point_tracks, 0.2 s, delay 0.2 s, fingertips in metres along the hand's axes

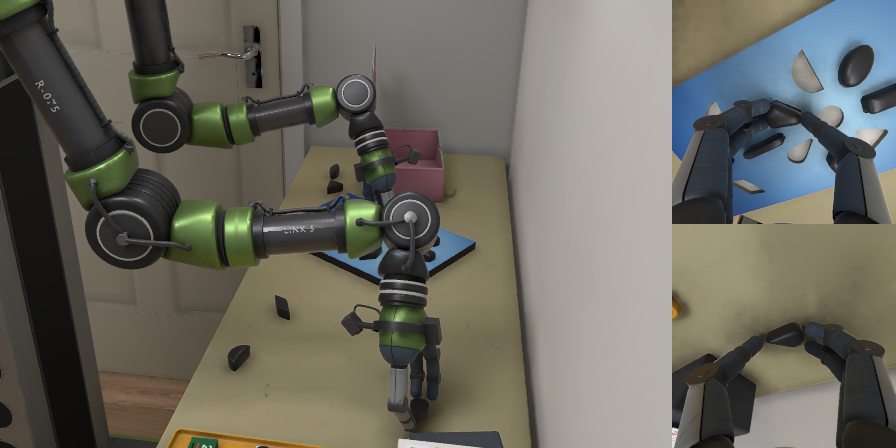R 104 233 995, 18 89 42, 39 -45 80, 46, tips 0 -32 145, 12 31 146, -12 31 147. L 92 -4 1432, 16 83 53, 30 47 -83, 33, tips 0 26 145, 12 -23 146, -12 -24 146. Base. Camera 1487, 0 -89 -46
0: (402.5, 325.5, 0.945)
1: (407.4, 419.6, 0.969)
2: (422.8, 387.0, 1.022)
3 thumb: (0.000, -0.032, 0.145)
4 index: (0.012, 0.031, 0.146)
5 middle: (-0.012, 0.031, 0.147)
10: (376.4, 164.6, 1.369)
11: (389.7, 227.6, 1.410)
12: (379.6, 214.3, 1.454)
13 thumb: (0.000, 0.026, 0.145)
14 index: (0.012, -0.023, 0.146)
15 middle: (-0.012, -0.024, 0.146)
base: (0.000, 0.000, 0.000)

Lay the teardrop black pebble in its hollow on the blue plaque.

0: (402.2, 328.0, 0.947)
1: (408.9, 418.2, 0.976)
2: (420.9, 392.6, 1.018)
3 thumb: (0.000, -0.025, 0.145)
4 index: (0.012, 0.025, 0.146)
5 middle: (-0.012, 0.023, 0.147)
10: (376.3, 166.1, 1.370)
11: (390.1, 229.4, 1.410)
12: (379.3, 215.3, 1.457)
13 thumb: (0.000, 0.028, 0.145)
14 index: (0.012, -0.026, 0.147)
15 middle: (-0.012, -0.026, 0.146)
